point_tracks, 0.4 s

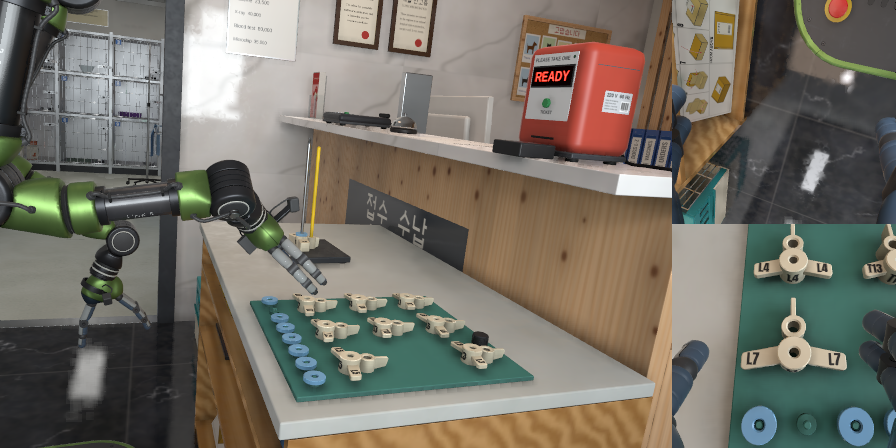R -61 93 995, 60 70 39, 40 16 -90, 107, tips 0 -63 145, 12 61 147, -12 61 147. L -534 260 1292, 13 94 31, -89 24 -38, 126, tips 0 75 145, 12 -74 147, -12 -74 147. Base. Camera 1118, 9 -97 -21
0: (259.7, 227.9, 0.948)
1: (290.9, 265.0, 1.052)
2: (314.3, 281.8, 0.937)
3: (0.000, -0.063, 0.145)
4: (0.012, 0.061, 0.147)
5: (-0.012, 0.061, 0.147)
10: (100.7, 285.6, 1.255)
11: (81.4, 340.6, 1.264)
12: (144.9, 321.1, 1.320)
13: (0.000, 0.075, 0.145)
14: (0.012, -0.074, 0.147)
15: (-0.012, -0.074, 0.147)
base: (0.000, 0.000, 0.000)

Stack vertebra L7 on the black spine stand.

0: (260.0, 230.4, 0.943)
1: (291.5, 267.6, 1.047)
2: (314.9, 284.7, 0.931)
3: (0.000, -0.063, 0.146)
4: (0.012, 0.062, 0.147)
